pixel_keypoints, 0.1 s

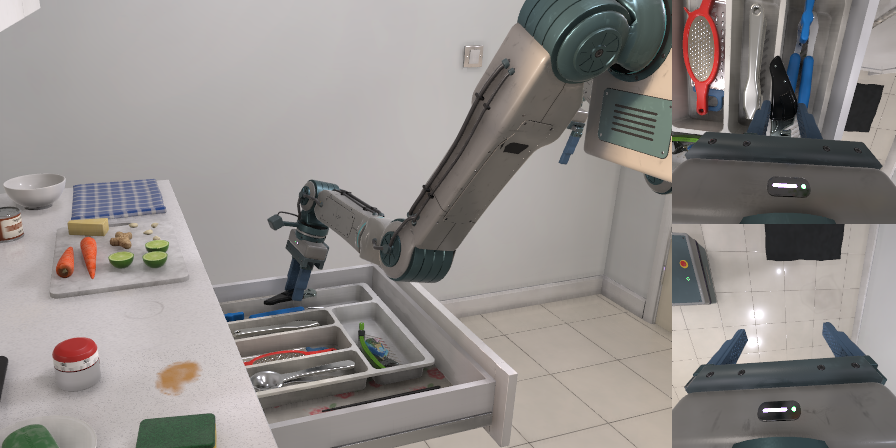R 530 -186 1651, -25 87 42, -37 -49 79, 110. L -89 142 1417, -28 94 22, -38 -32 87, 38. Camera 702, 1 -94 -34

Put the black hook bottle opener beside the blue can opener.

R729319500727403500694372500 L463516509446584509451598514
